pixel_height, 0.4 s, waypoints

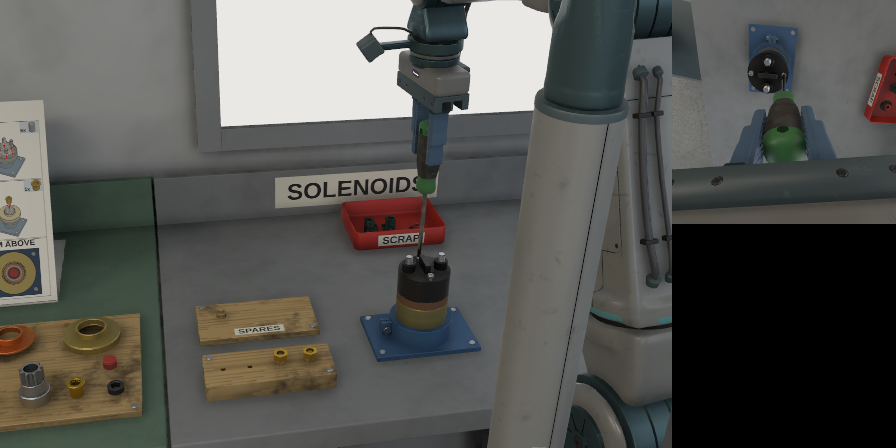R 132 453 1071, 0 100 0, -37 0 93, 31. Base. Camera 730, 1 47 88, 100 -3 0

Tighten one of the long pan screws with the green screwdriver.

R426150275500607500490 B500500500
